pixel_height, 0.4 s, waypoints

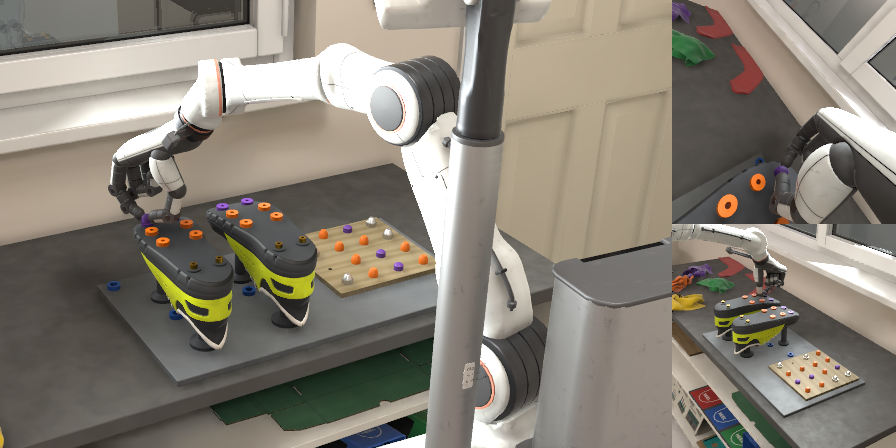R -285 825 1688, -1 100 0, -88 -1 48, 2, tips 24 49 154, 26 82 157, 9 64 89, -14 61 80, -31 59 72. Base. Camera 981, 2 44 90, 100 -4 0

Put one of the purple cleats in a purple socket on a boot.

R147220157500499499504t500497500i500503500m500500500r500500500l501500500
